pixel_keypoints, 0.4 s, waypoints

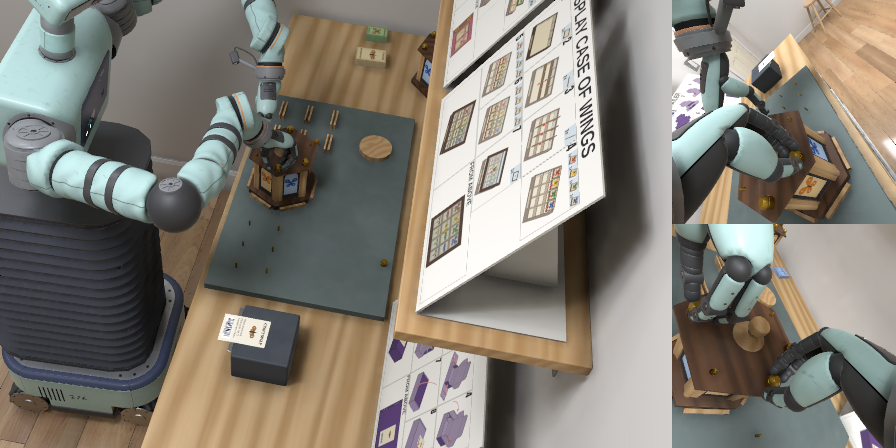R -123 -127 1720, -9 64 76, 94 -20 28, 14, tips 12 23 105, 20 49 106, 5 49 105. L -159 -208 1781, -8 66 75, -9 -76 65, 7, tips 13 -29 104, 20 -49 106, 6 -48 106. Base. Camera 2199, 9 -65 -76

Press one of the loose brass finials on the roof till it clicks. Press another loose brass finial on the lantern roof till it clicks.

R447342491435407490454402492t500498500i500509500m500508500 L432286495431341497431357494t500505500i500496500m500496500 B500500500
